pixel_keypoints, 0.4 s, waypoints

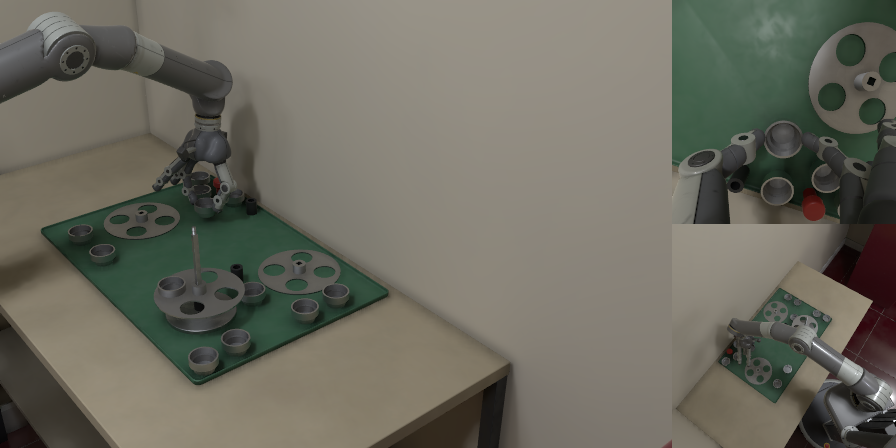R -305 -57 2015, -9 91 39, -85 -28 45, 48, tips 0 -37 175, 30 120 161, 0 34 178, -30 120 161. Base. Camera 999, 0 -87 -49

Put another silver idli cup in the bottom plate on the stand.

R372403448377485450361472451t500514497i500487509m500479494r500487508 B500500500
